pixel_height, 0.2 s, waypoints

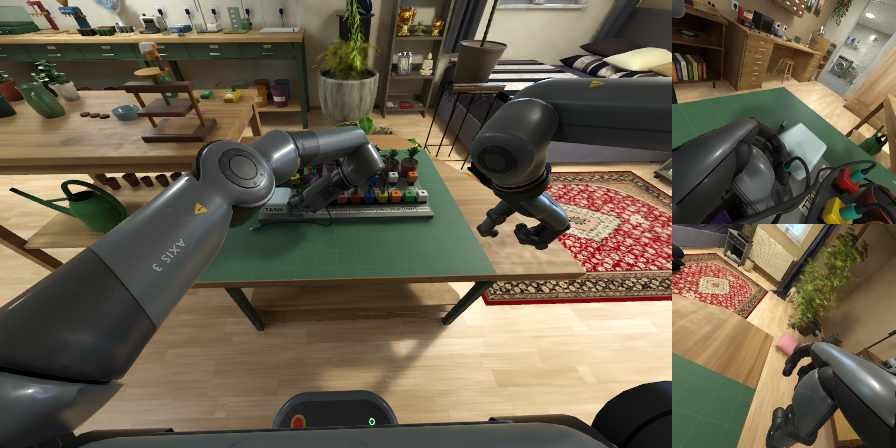R 329 335 270, 0 100 -1, 98 0 -18, 28, tips 17 16 108, 27 77 109, 6 44 75, -13 40 67. L -110 421 498, -62 56 55, 52 -22 82, 1, tips 16 -34 107, 25 -59 108, 6 -44 72, -13 -41 64. Base. Head -1 47. Camera 472, 0 74 68, 100 0 0

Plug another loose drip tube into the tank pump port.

R507237138500502500499t500500500i500500500m500500500r500500500 L301193067500500501506t501503501i501497500m500500503r500500503 B500500500
